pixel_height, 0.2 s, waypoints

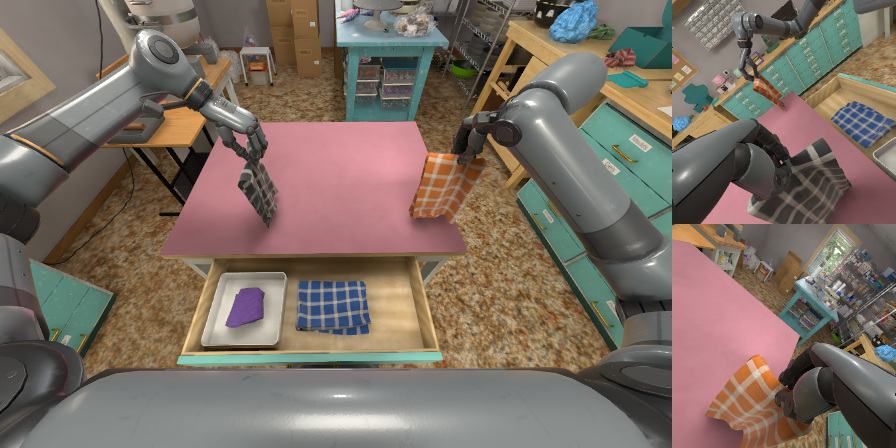R 299 343 437, 2 100 -2, -2 2 100, 0, tips 18 44 121, 25 60 125, 6 60 125, -13 53 121. L -213 350 451, 0 100 -1, -100 0 -1, 0, tips 17 -46 119, 25 -61 125, 6 -61 124, -13 -56 121. Base. Head 0 54. Camera 697, 0 81 58, 100 0 0

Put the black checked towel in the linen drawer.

R464158364500500500500t503523487i498479492m500489495r500500500 L252153357500500500500t503480490i498519493m500511496r500500500 E500499
